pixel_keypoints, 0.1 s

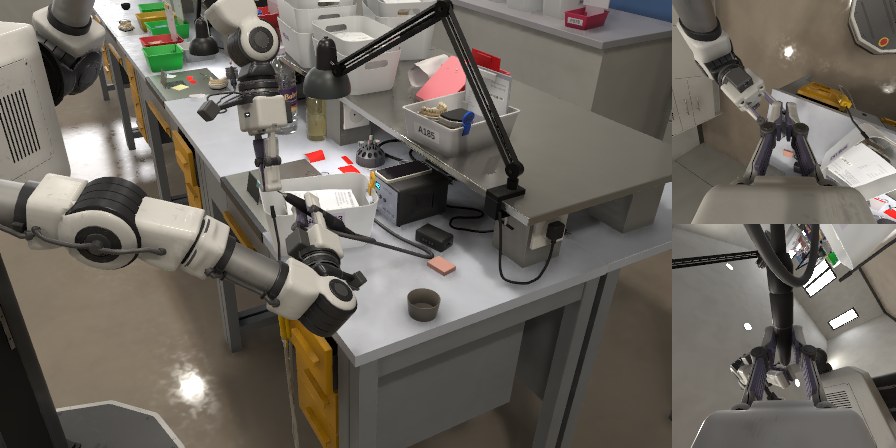R -51 -27 1022, -17 -66 73, -67 62 41, 20. L -106 -68 982, 11 99 13, -57 -5 82, 4. Camera 738, -1 -85 -52

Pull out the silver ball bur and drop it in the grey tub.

R480549500473468503466480496 L423323497429434495435434499
